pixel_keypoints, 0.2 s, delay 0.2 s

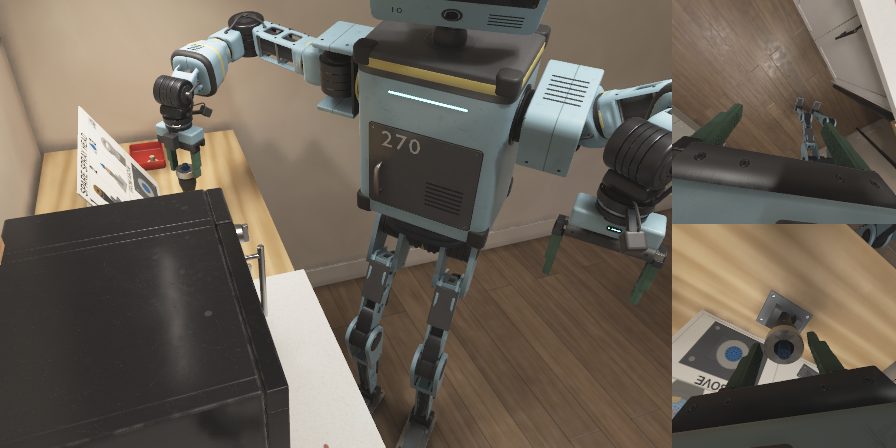R -387 -142 1358, -4 80 60, 89 30 -34, 63. L 371 80 768, -3 80 60, -87 -32 38, 110. Base. Camera 1710, 4 -80 -60

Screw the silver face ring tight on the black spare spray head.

R343353500333421479366413521 L781481500 B500500500
